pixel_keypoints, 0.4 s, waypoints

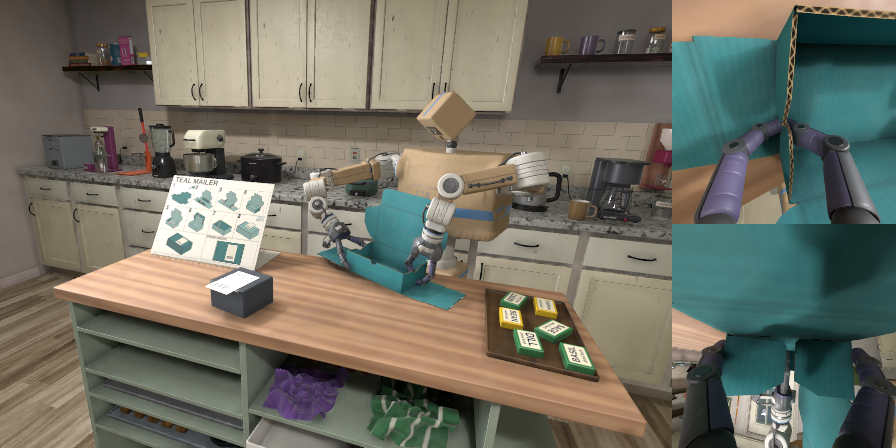R 79 118 1196, 60 74 -30, 62 -19 76, 126, tips 0 -71 147, 0 83 140. L 244 171 1091, -20 87 44, -74 -43 52, 0, tips 0 5 144, 0 -7 145. Base. Camera 468, 3 -96 -27

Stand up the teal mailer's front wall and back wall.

R501514500511563504533546496t500514504i500478508 L590533501575580501581585501t500501500i500499500 B500500500
